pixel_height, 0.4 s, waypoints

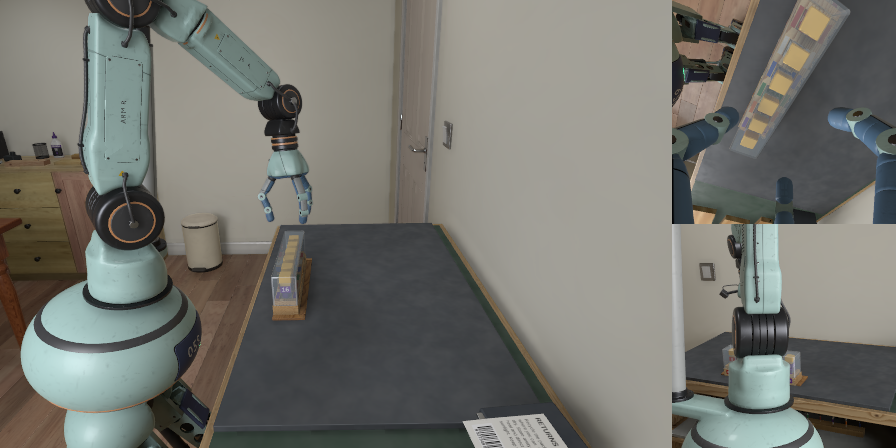R -105 328 927, 8 99 -12, 100 -8 -2, 90, tips 0 -53 147, 45 26 146, -45 27 146. Base. Camera 529, -1 36 93, 100 2 0

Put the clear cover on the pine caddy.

R297195239500500500501t500499500i500500500m500500500 B500499500
